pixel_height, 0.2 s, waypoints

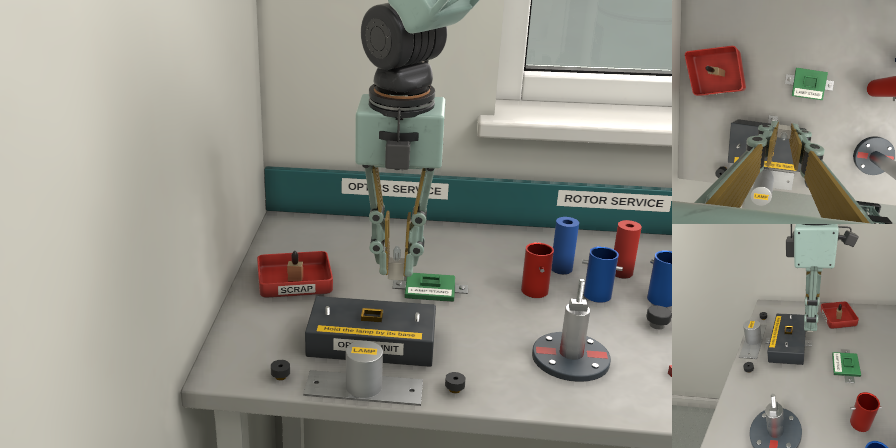R 89 631 1126, 0 100 1, 99 0 -13, 23. Base. Camera 745, 0 46 89, 100 0 0

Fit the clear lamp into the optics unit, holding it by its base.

R379272110498500500492 B500500500
